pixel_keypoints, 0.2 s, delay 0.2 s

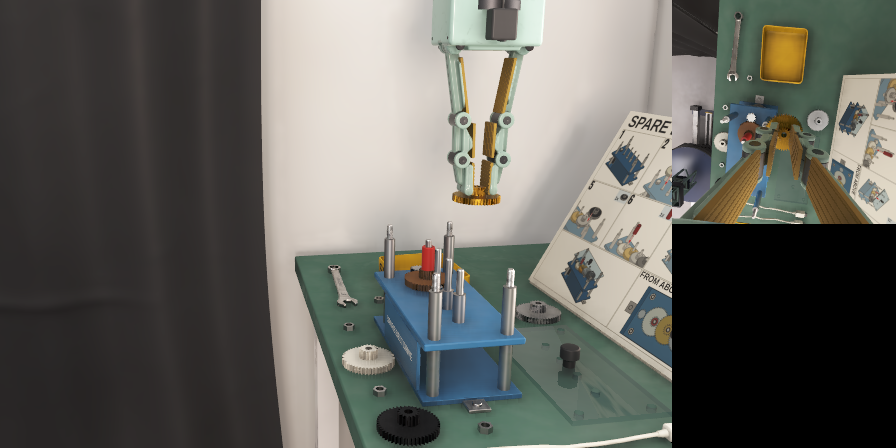R 184 -63 917, -1 97 23, 99 -3 16, 18. Base. Camera 370, 0 -97 -25

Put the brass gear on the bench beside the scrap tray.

R656376572645505574658504571 B500500500
